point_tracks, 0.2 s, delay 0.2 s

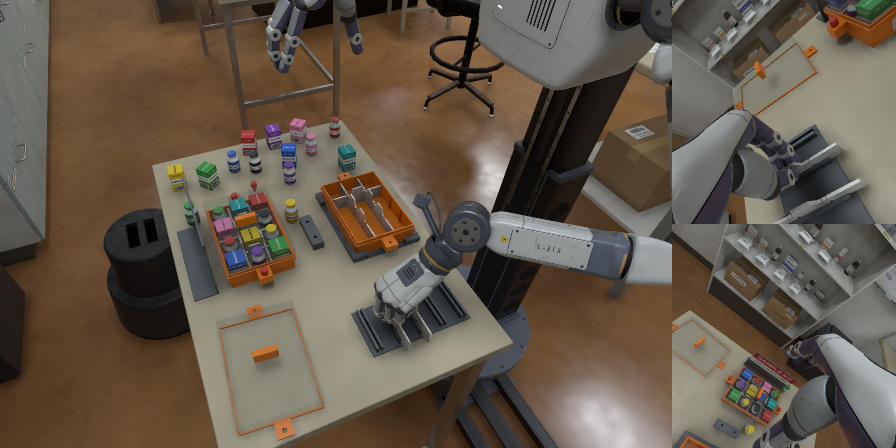R -22 -241 644, 0 69 72, -90 31 -30, 96, tips 15 -12 123, 21 106 124, 4 106 125, -13 107 122, -28 104 102. L 104 157 830, 0 69 73, 92 -29 28, 0, tips 15 -37 125, 24 -52 126, 6 -53 126, -10 -40 66, -22 -39 60. Base. Camera 761, 0 -69 -72
0: (317.6, -39.8, 0.558)
1: (355.6, 45.9, 0.662)
2: (281.4, 61.9, 0.627)
3: (0.015, -0.012, 0.123)
4: (0.021, 0.106, 0.124)
5: (0.004, 0.106, 0.125)
6: (-0.013, 0.107, 0.122)
7: (-0.028, 0.104, 0.102)
10: (398.3, 268.3, 0.743)
11: (396.4, 306.7, 0.833)
12: (386.6, 310.4, 0.828)
13: (0.015, -0.037, 0.125)
14: (0.024, -0.052, 0.126)
15: (0.006, -0.053, 0.126)
16: (-0.010, -0.040, 0.066)
17: (-0.022, -0.039, 0.060)
base: (0.000, 0.000, 0.000)

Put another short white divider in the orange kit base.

0: (317.5, -39.7, 0.557)
1: (355.6, 46.0, 0.662)
2: (281.3, 62.0, 0.627)
10: (400.1, 258.9, 0.730)
11: (397.3, 298.9, 0.820)
12: (387.5, 302.4, 0.815)
13: (0.017, -0.054, 0.118)
14: (0.022, -0.046, 0.122)
15: (0.005, -0.044, 0.120)
16: (-0.010, -0.040, 0.061)
17: (-0.020, -0.039, 0.055)
